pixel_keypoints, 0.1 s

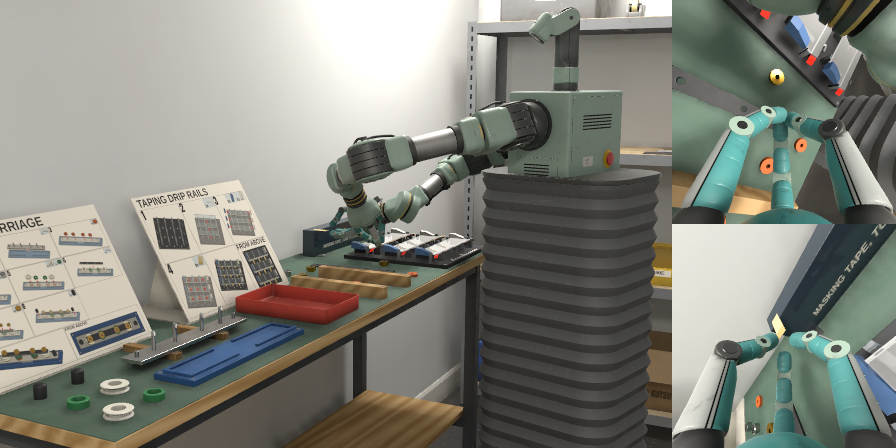R 0 15 2609, -83 27 50, 30 95 -1, 16, tips 0 -16 147, 14 8 147, -14 8 146. L 116 48 2425, 40 72 57, 63 -67 40, 1, tips 0 9 146, 11 2 147, 0 -5 145. Base. Camera 505, 0 -99 -16

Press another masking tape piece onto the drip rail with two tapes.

R531491502495496502500518501t500500500i500500500m500500500 L524477500542523499540527501t500497499i496501498m500502499 B500500500
